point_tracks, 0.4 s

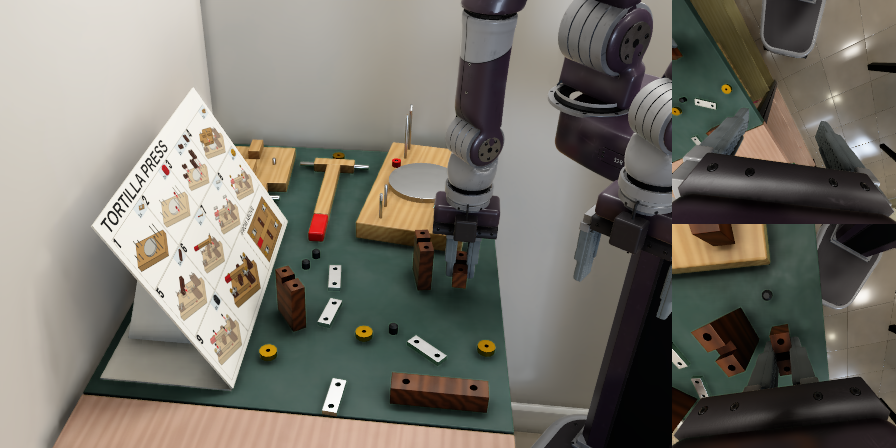R 196 67 1132, 1 83 56, 98 9 -15, 21. L 346 75 863, 1 83 56, 73 38 -57, 94. Base. Camera 1602, -1 -83 -56
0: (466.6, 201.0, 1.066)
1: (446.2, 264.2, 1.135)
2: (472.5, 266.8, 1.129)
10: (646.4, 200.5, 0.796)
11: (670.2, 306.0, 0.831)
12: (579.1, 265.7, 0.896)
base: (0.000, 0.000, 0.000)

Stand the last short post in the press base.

0: (444.3, 146.2, 1.073)
1: (431.9, 212.7, 1.142)
2: (444.6, 214.1, 1.138)
10: (646.8, 200.4, 0.797)
11: (670.5, 305.9, 0.831)
12: (579.4, 265.5, 0.896)
base: (0.000, 0.000, 0.001)
